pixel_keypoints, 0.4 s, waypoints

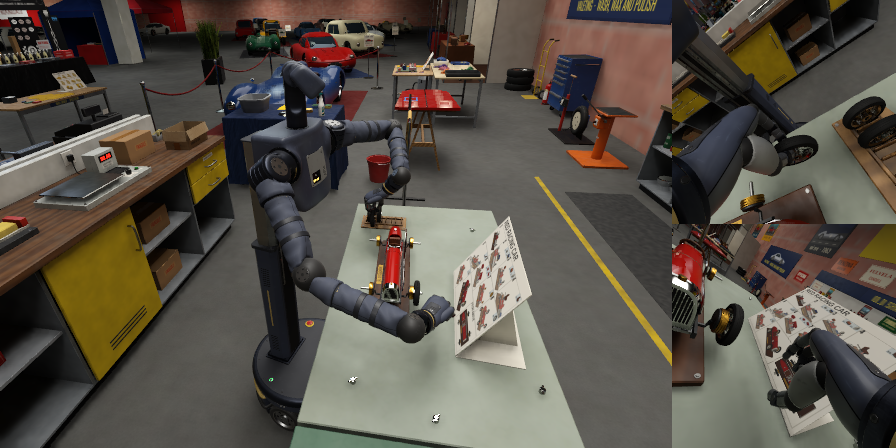R 305 278 1122, 36 53 76, 56 -78 28, 35, tips 15 13 124, 14 81 126, 6 43 74, -10 40 66, -22 39 59. L 160 -51 1614, 1 80 60, 98 9 -15, 0, tips 15 -37 123, 16 -56 125, 6 -44 64, -10 -42 57, -22 -42 52. Base. Camera 892, -3 -87 -49

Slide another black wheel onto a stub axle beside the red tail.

R593614500t500500500i500500500m500500500r500500499l501500499 L527467465528504461522504461t502487496i502511496m500499499r499500499l500500499 B500500500
